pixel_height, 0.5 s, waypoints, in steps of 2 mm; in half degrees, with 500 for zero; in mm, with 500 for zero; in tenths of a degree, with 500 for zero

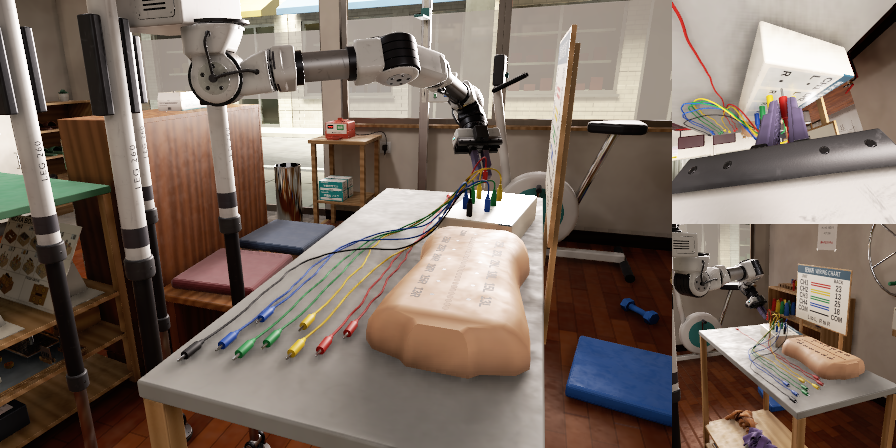R 356 242 1172, 3 74 -68, 100 0 5, 11. Base. Camera 1130, -1 30 96, 100 3 0

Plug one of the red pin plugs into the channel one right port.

R483177439499500500490 B500500500
